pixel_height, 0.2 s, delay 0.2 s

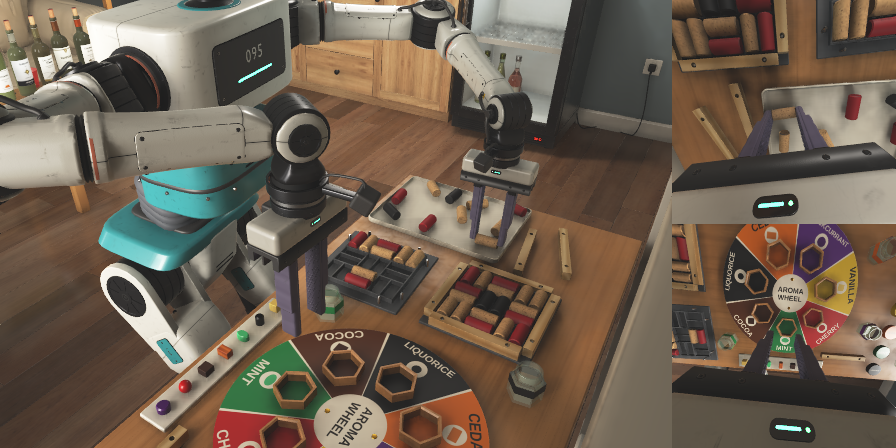R -46 501 552, 0 100 0, -59 0 -81, 40. L 294 638 929, 0 100 0, -87 -1 49, 44. Base. Camera 668, -1 55 84, 100 1 0

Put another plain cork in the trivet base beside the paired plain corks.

R303313167 L487224055500500500493 B500500500
